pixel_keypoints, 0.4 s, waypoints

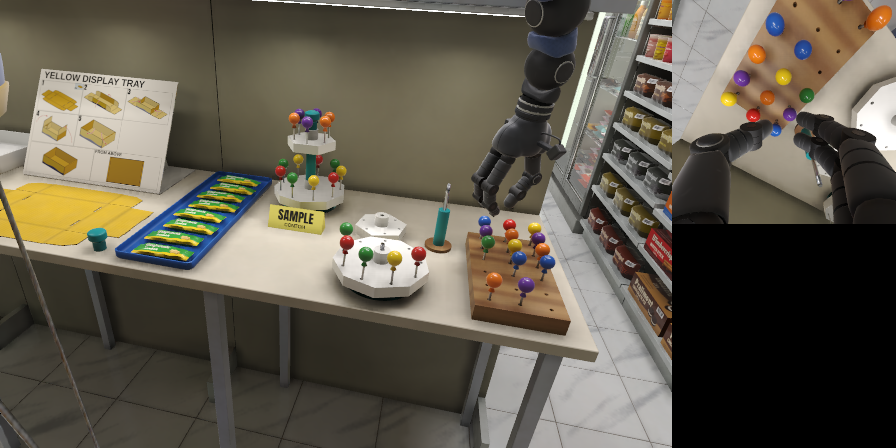R 329 -46 881, -9 82 57, -92 15 -36, 28, tips 0 -26 177, 15 25 178, -15 24 178. Base. Camera 464, 5 -88 -46

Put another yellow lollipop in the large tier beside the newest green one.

R716388518704470508684465530t500500500i500500500 B500500500
